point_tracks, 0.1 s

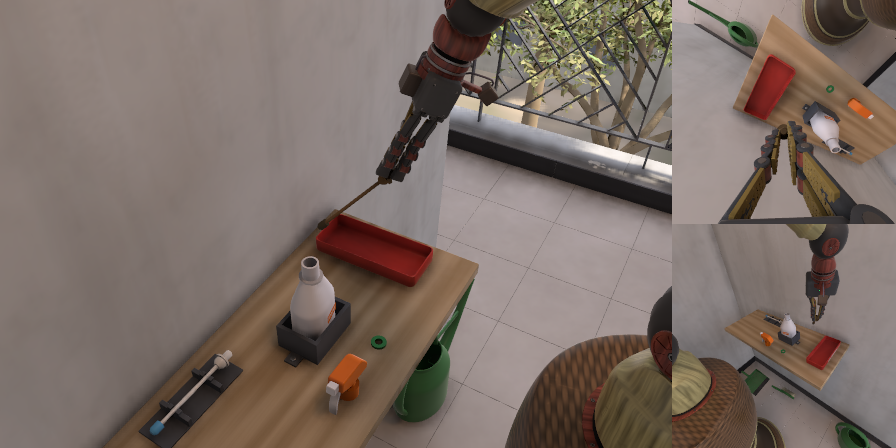R 90 -95 1036, -36 71 60, 3 65 -76, 11. Base. Camera 1715, -2 -76 -65
0: (424.5, 101.0, 0.964)
1: (390.6, 157.6, 1.048)
2: (392.4, 168.8, 1.025)
base: (0.000, 0.000, 0.000)

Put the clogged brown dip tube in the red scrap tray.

0: (443.0, 123.8, 0.983)
1: (400.9, 172.4, 1.067)
2: (400.7, 182.7, 1.046)
